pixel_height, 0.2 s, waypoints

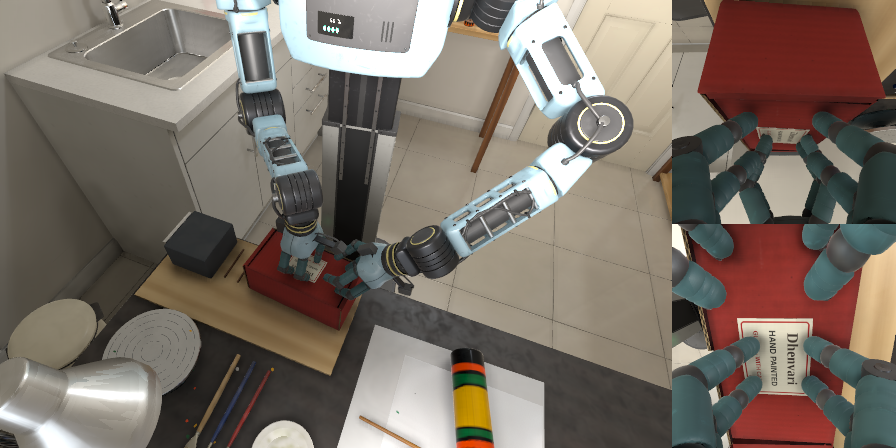R -42 670 451, 1 100 2, -44 2 -90, 33, tips 18 -26 131, 19 23 130, -19 23 130, -19 -27 131. L 34 657 424, -66 71 26, -38 -1 -93, 41, tips 19 30 131, 19 -28 131, -19 -28 131, -19 28 131. Base. Camera 785, 3 76 64, 100 -4 0

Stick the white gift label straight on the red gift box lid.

R302260127501500499504t500500501i500504502m500504501r500501500 L342266149501499500501t501501500i500500500m500500500r500500500 B500500500
